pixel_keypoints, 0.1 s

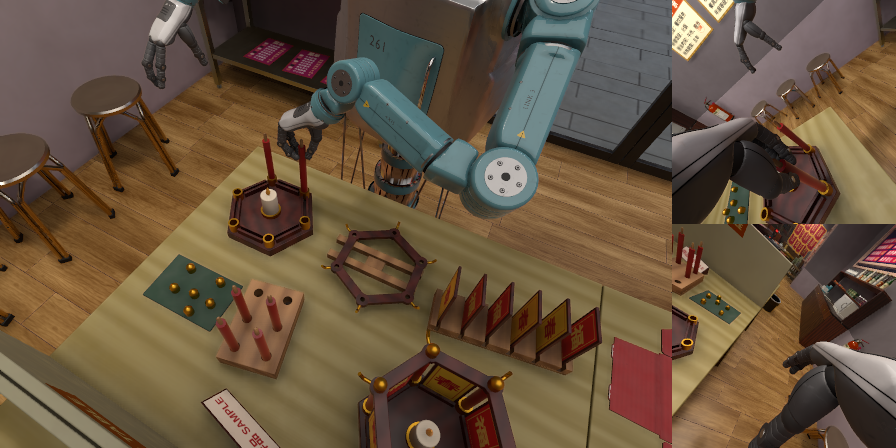R -345 -342 827, -3 60 80, -66 59 -47, 96, tips 15 -12 123, 24 105 124, 6 106 125. L -72 -151 785, -1 60 80, 97 19 -13, 9, tips 15 -34 124, 24 -58 125, 6 -58 125. Base. Camera 1500, 3 -60 -80

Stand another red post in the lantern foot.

R327187500i500500500m500500500 L462327509470398508461396507t503480492i497510497m499509496
